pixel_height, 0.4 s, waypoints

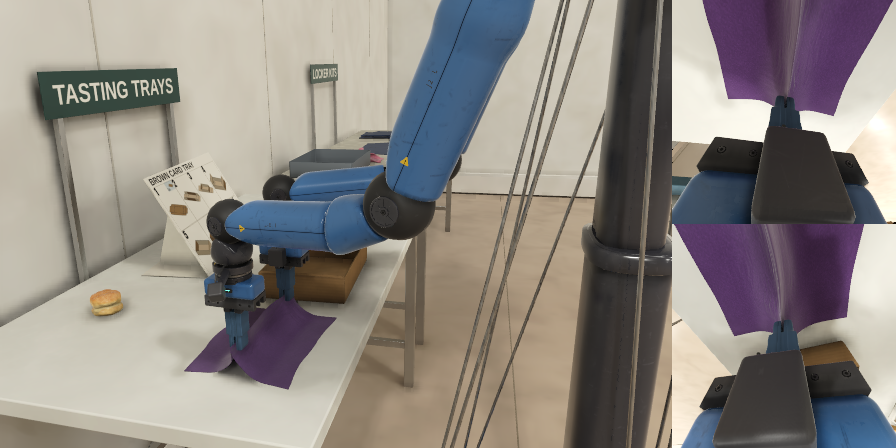R -118 474 1087, 0 100 0, -95 0 32, 2. L -186 473 880, 0 100 0, 95 0 -31, 2. Base. Camera 531, -1 28 96, 100 2 0

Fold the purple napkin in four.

R273271104500500500499 L221314105500500500499 B500500500
